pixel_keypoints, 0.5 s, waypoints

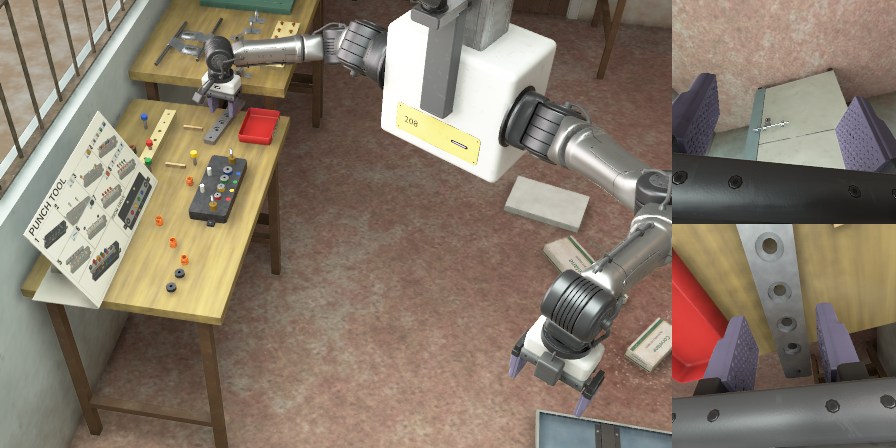R -311 -322 2295, -2 72 69, -94 -24 22, 48. L 310 230 1194, -2 72 70, 78 45 -43, 94. Base. Camera 1428, 2 -72 -70

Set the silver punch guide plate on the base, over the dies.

R385288511400346511378338511 L730659500 B500500500
